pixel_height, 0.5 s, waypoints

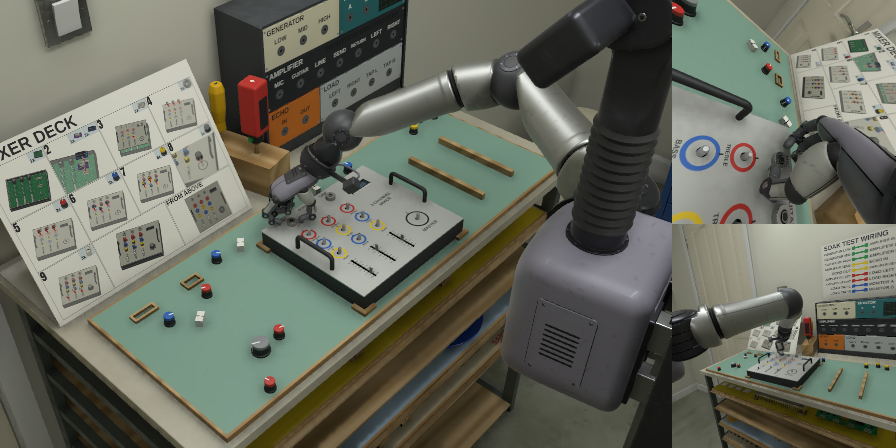R -80 921 1115, 0 100 0, -98 0 -20, 16, tips 15 19 90, 14 60 91, 6 37 62, -8 34 55. Base. Camera 970, 0 64 77, 100 0 0

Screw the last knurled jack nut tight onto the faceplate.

R289223048500468500501t499499500i500500500m500500500r500500500 B500500500
